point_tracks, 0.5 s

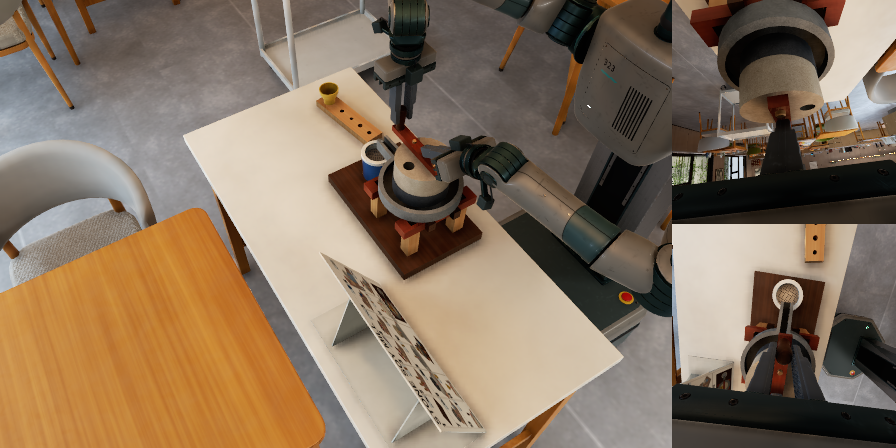R 151 -252 1346, 4 59 80, 87 -42 27, 23. L 206 -163 1308, -39 -22 89, -86 42 -28, 0. Base. Camera 1258, -4 -59 -81
0: (403.5, 72.4, 1.249)
1: (392.6, 117.5, 1.340)
2: (408.3, 110.5, 1.352)
10: (458.1, 156.6, 1.201)
11: (423.3, 152.0, 1.306)
12: (430.6, 148.6, 1.311)
base: (0.000, 0.000, 0.000)

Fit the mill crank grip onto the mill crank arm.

0: (403.3, 71.9, 1.248)
1: (388.9, 118.6, 1.336)
2: (411.5, 108.6, 1.353)
10: (458.0, 156.0, 1.199)
11: (423.2, 151.5, 1.304)
12: (430.5, 148.1, 1.309)
